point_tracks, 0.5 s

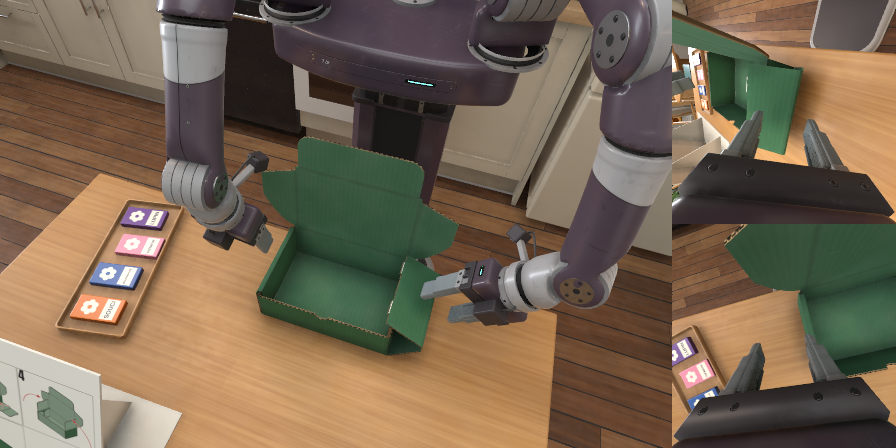R -148 21 774, 11 33 94, 91 35 -23, 58. L 172 125 733, -60 28 75, 71 62 34, 58. Base. Camera 741, 1 -63 -78
0: (223.1, 210.5, 0.662)
1: (227.7, 227.6, 0.783)
2: (267.5, 243.7, 0.766)
10: (508.6, 288.4, 0.643)
11: (457.1, 314.6, 0.746)
12: (426.7, 287.2, 0.720)
base: (0.000, 0.000, 0.000)

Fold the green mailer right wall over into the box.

0: (237.0, 229.1, 0.686)
1: (238.9, 242.8, 0.807)
2: (279.3, 255.0, 0.792)
10: (492.7, 290.4, 0.663)
11: (444.5, 316.3, 0.765)
12: (414.2, 290.2, 0.738)
